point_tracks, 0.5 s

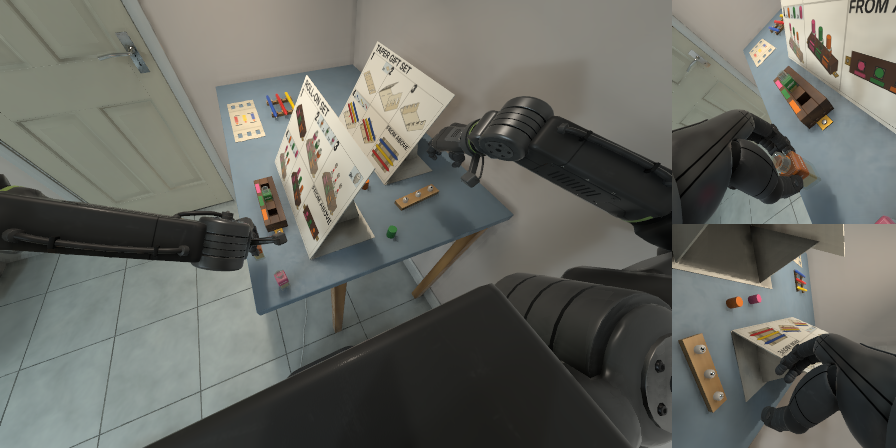R 263 -156 537, 40 19 90, -68 -60 43, 36, tips 13 15 104, 20 64 105, 5 63 105, -9 34 55, -18 33 50. L -188 52 518, 0 58 82, 38 76 -53, 19, tips 13 -23 104, 20 -55 105, 6 -55 105, -8 -34 48, -18 -34 44. Base. Camera 540, 0 -58 -82
0: (447.5, 130.0, 0.429)
1: (455.2, 163.8, 0.525)
2: (434.6, 152.7, 0.549)
3: (0.013, 0.015, 0.104)
4: (0.020, 0.064, 0.105)
5: (0.005, 0.063, 0.105)
6: (-0.009, 0.034, 0.055)
7: (-0.018, 0.033, 0.050)
10: (234.8, 213.6, 0.420)
11: (255.4, 252.3, 0.508)
12: (252.2, 238.5, 0.529)
13: (0.013, -0.023, 0.104)
14: (0.020, -0.055, 0.105)
15: (0.006, -0.055, 0.105)
16: (-0.008, -0.034, 0.048)
17: (-0.018, -0.034, 0.044)
base: (0.000, 0.000, 0.000)

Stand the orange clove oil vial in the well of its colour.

0: (447.5, 130.0, 0.430)
1: (455.2, 163.8, 0.526)
2: (434.6, 152.8, 0.549)
4: (0.020, 0.063, 0.105)
7: (-0.017, 0.033, 0.050)
10: (248.3, 162.3, 0.476)
11: (264.2, 203.0, 0.567)
12: (262.2, 196.2, 0.581)
13: (0.014, -0.036, 0.101)
14: (0.019, -0.047, 0.103)
15: (0.005, -0.049, 0.102)
16: (-0.008, -0.035, 0.047)
17: (-0.018, -0.035, 0.042)
